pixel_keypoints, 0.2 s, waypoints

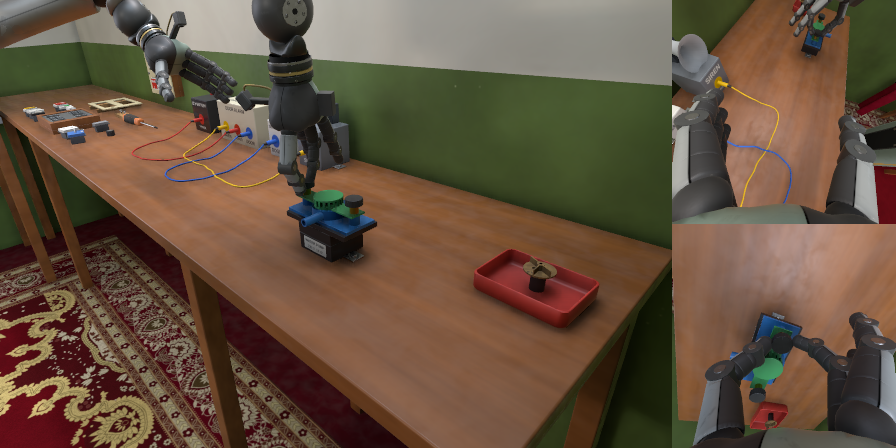R -47 -71 679, 9 85 52, 35 -52 78, 22, tips 0 -23 145, 23 79 145, 0 17 146, -23 85 143. L -277 -268 899, 66 72 -20, -56 30 -77, 126, tips 0 76 145, 23 -74 147, 0 -74 147, -23 -74 147. Base. Camera 335, -5 -90 -44

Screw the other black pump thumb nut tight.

R461311496468438494471418503t500500499i500500500m500501500r500500500 L329245499333306499390298499 B500500500
